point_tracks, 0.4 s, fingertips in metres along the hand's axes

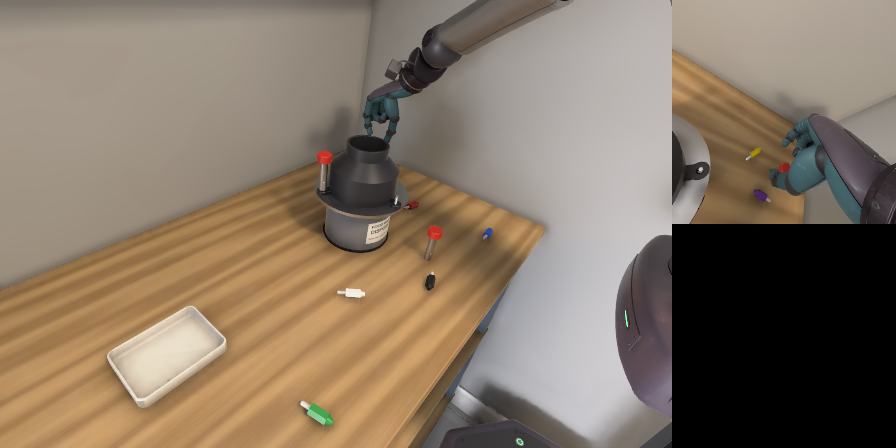R 101 -214 865, -7 81 58, -66 -47 58, 24, tips 15 20 124, 15 75 125, 6 44 74, -10 41 66, -21 39 59. Base. Camera 483, 8 -81 -58
0: (385.0, 79.6, 0.796)
1: (384.6, 135.5, 0.852)
2: (370.9, 129.4, 0.878)
3 thumb: (0.015, 0.020, 0.124)
4 index: (0.015, 0.075, 0.125)
5 middle: (0.006, 0.044, 0.074)
6 ring: (-0.010, 0.041, 0.066)
7 little: (-0.021, 0.039, 0.059)
base: (0.000, 0.000, 0.000)

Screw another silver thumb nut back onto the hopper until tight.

0: (394.0, 97.4, 0.877)
1: (394.1, 145.9, 0.942)
2: (377.5, 142.3, 0.952)
4 index: (0.015, 0.074, 0.125)
